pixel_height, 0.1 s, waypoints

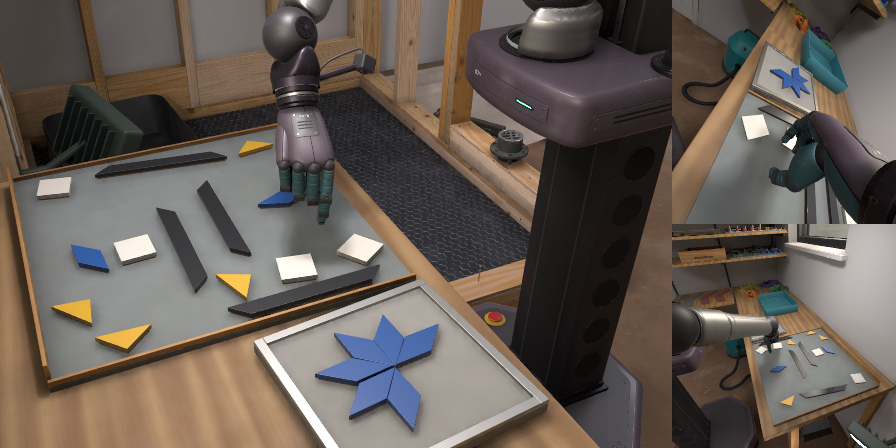R -28 579 897, -1 100 -1, 21 0 -98, 27, tips 15 17 124, 15 76 126, 6 43 74, -10 40 66, -21 39 59. Base. Camera 650, 0 57 83, 100 0 0

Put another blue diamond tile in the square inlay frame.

R297181070501503499500t500500500i500500500m500500500r500500500l499501499 B500501500
